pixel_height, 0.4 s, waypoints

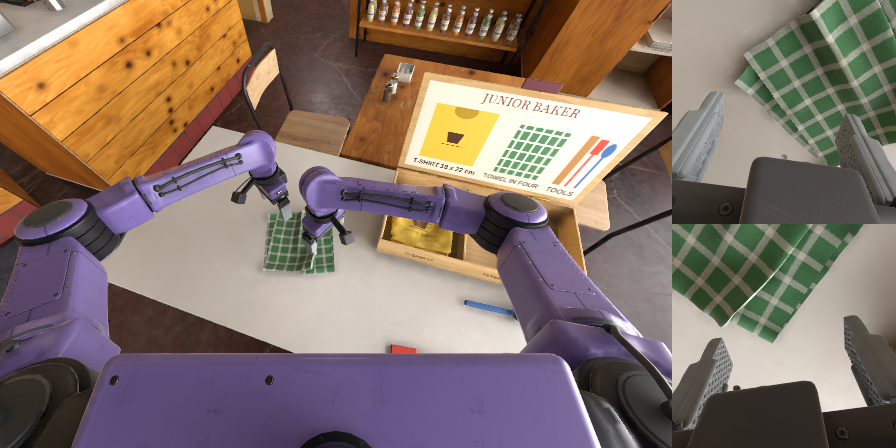R -29 620 315, 0 100 0, 67 0 74, 90. L -170 620 417, 0 100 0, 67 0 -74, 90. Base. Head 0 60. Camera 729, 0 87 50, 100 0 0

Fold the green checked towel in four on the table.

R326230102499464500499 L273210103500537501500 B500500500 E500499
